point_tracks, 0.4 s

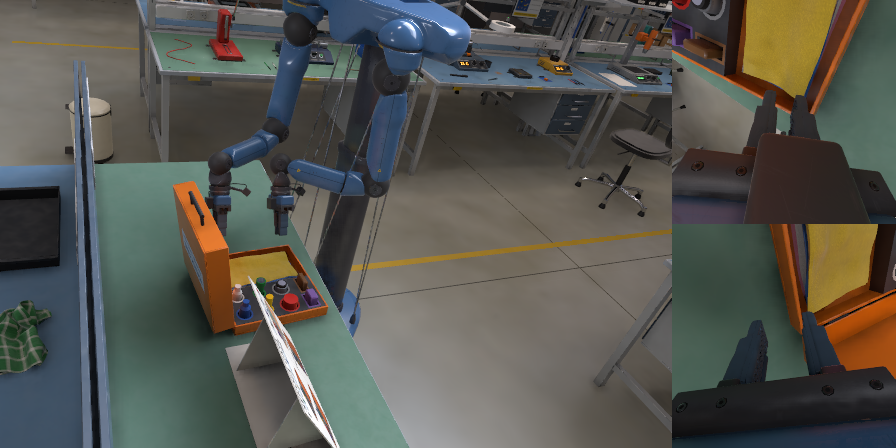R -383 24 1757, -5 98 19, 47 19 -86, 37. L -185 25 1793, -1 99 14, -56 -13 82, 18. Base. Camera 1978, 18 -81 -56
0: (218.9, 194.1, 1.734)
1: (216.3, 228.4, 1.782)
2: (221.2, 232.0, 1.732)
10: (280.0, 194.8, 1.776)
11: (277.3, 229.6, 1.809)
12: (282.7, 231.2, 1.778)
base: (0.000, 0.000, 0.000)

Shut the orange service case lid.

0: (215.9, 178.0, 1.757)
1: (211.3, 208.1, 1.829)
2: (216.4, 215.7, 1.771)
10: (282.3, 186.2, 1.732)
11: (276.1, 220.6, 1.776)
12: (284.9, 223.7, 1.741)
